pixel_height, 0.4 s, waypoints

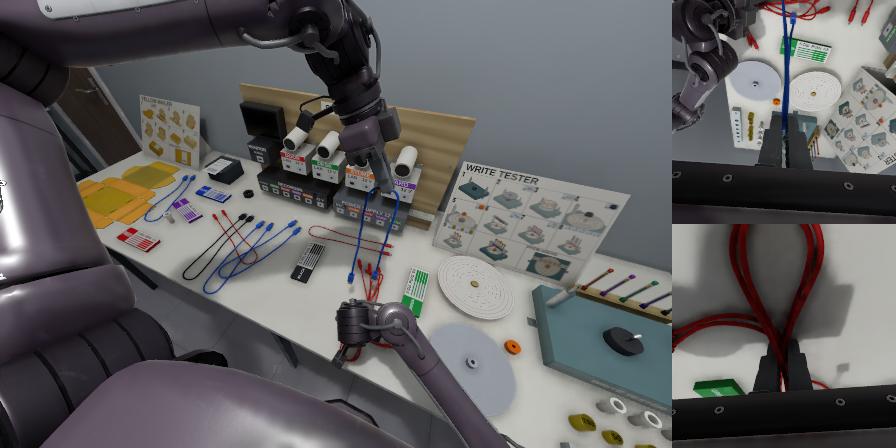R 79 635 243, 21 90 39, -88 0 47, 6. L 88 237 323, 42 90 -15, 33 0 94, 3. Base. Head 24 46. Camera 654, 0 72 69, 100 0 0

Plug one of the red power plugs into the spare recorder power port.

R364318019500500500499 L386183418500499500497 B500501500
